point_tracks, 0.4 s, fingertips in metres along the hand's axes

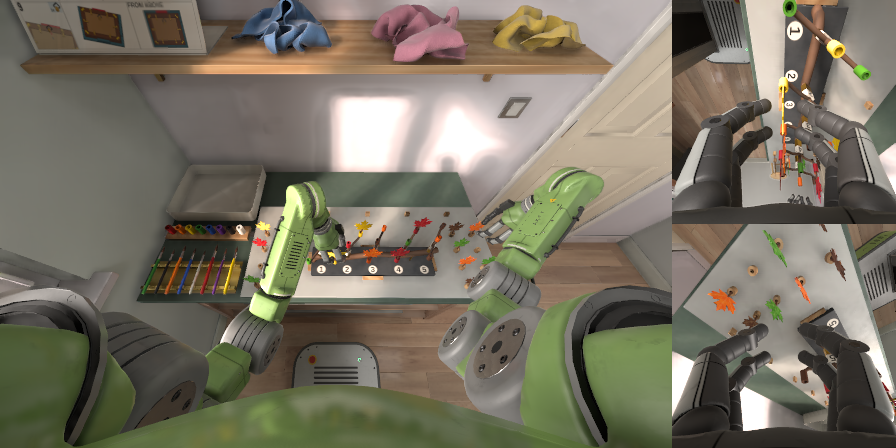R 503 22 742, -17 42 89, -59 68 -44, 34, tips 19 -25 146, 18 25 147, -18 25 146, -18 -25 146. L 4 82 688, 28 52 81, 0 -84 54, 27, tips 19 22 146, 18 -22 146, -18 -21 146, -18 21 147. Base. Head 0 57. Camera 1660, 0 -54 -84
0: (519.7, 212.7, 0.635)
1: (489.4, 224.0, 0.753)
2: (484.6, 235.2, 0.730)
3 thumb: (0.019, -0.025, 0.146)
4 index: (0.018, 0.025, 0.147)
5 middle: (-0.018, 0.025, 0.146)
6 ring: (-0.018, -0.025, 0.146)
10: (324.0, 230.3, 0.592)
11: (336.5, 242.9, 0.701)
12: (336.5, 256.8, 0.675)
13 thumb: (0.019, 0.022, 0.146)
14 index: (0.018, -0.022, 0.146)
15 middle: (-0.018, -0.021, 0.146)
16 ring: (-0.018, 0.021, 0.147)
base: (0.000, 0.000, 0.000)
head: (0.000, 0.995)

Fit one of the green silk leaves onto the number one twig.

0: (519.8, 212.7, 0.635)
1: (489.4, 224.0, 0.753)
2: (484.6, 235.3, 0.730)
10: (303.3, 218.0, 0.561)
11: (320.5, 233.0, 0.670)
12: (319.9, 247.2, 0.645)
15 middle: (-0.018, -0.022, 0.146)
16 ring: (-0.018, 0.022, 0.147)
head: (-0.001, 0.996)
